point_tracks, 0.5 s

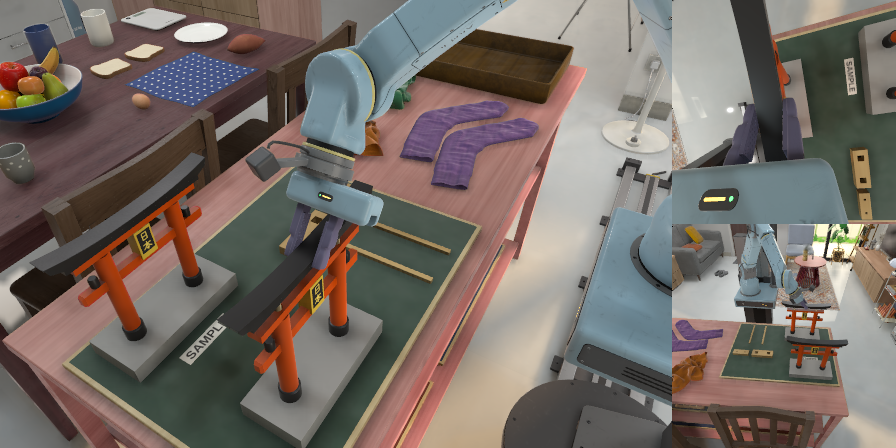R -45 28 586, -31 94 12, -85 -33 42, 27. Base. Camera 660, -3 -75 -66
0: (328.5, 148.6, 0.571)
1: (313.5, 254.3, 0.576)
2: (280.6, 240.1, 0.595)
base: (0.000, 0.000, 0.000)

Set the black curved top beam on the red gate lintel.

0: (328.4, 153.4, 0.575)
1: (304.0, 254.3, 0.584)
2: (289.9, 248.1, 0.593)
